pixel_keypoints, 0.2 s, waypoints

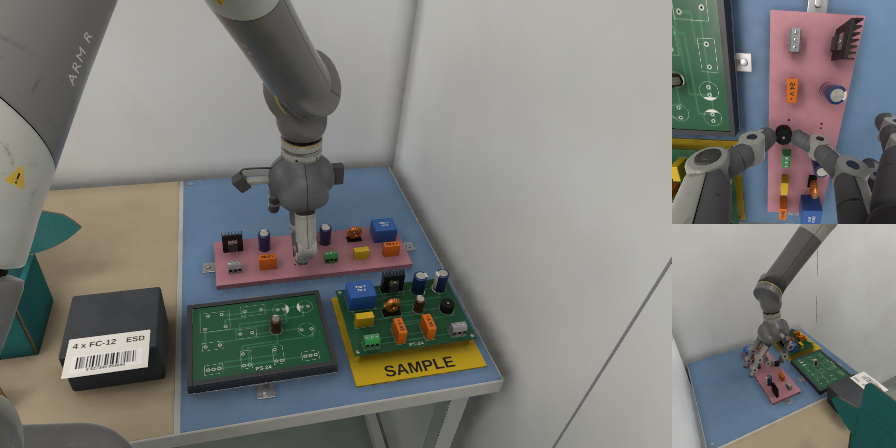R -60 34 863, -5 78 62, -22 -62 75, 17, tips 0 -22 175, 30 109 168, 0 18 178, -30 109 168. Base. Camera 633, 6 -78 -63

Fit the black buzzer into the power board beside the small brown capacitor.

R466453452466551462465538450t500508497i500492505m500486494r500492505 B500500500
